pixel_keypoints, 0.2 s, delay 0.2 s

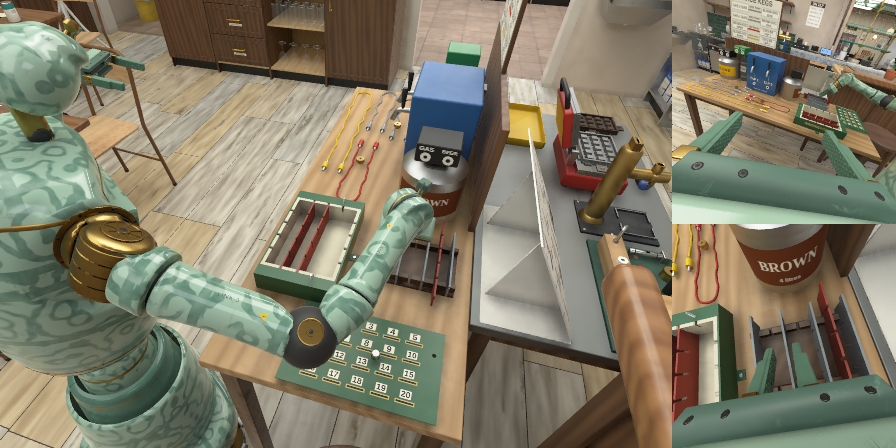R 165 22 922, 15 20 97, 96 20 -19, 24. L -545 -392 1034, 97 20 10, -7 70 -71, 110. Base. Camera 769, 0 -72 -69

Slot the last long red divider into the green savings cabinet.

R610511491595521492613527491
